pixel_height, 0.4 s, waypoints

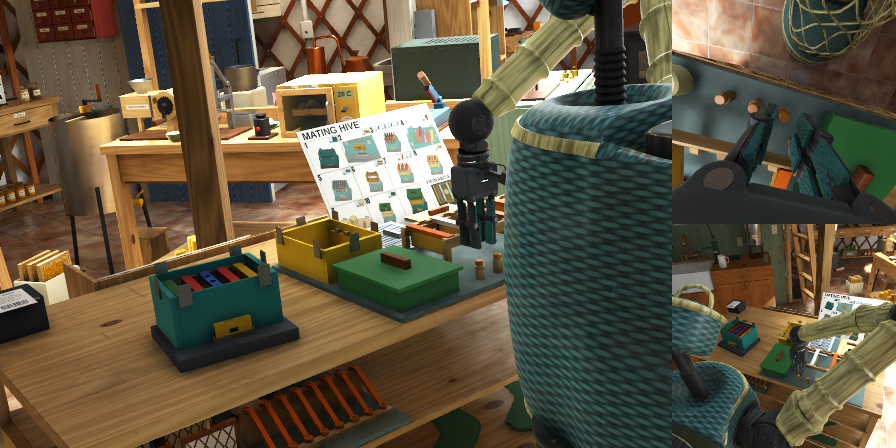R 228 553 1711, 0 100 -1, -82 -1 -57, 28. Base. Camera 654, -3 28 96, 99 10 0

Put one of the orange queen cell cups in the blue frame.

R478255059500500500500 B500500500
